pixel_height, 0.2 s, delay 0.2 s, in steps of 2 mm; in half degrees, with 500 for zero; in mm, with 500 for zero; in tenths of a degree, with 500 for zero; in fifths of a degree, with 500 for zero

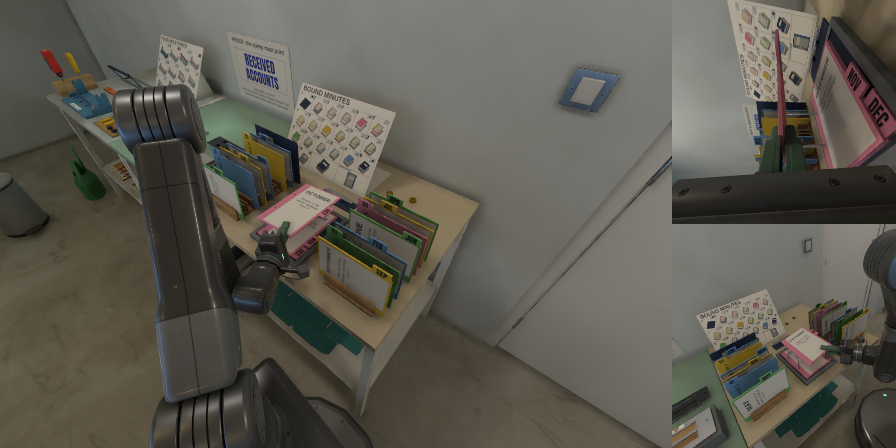R -137 575 559, 17 7 98, 9 99 -8, 3. Base. Head -44 45. Camera 1462, 0 71 71, 100 0 0

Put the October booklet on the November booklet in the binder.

R282224442501499500497 B500500500
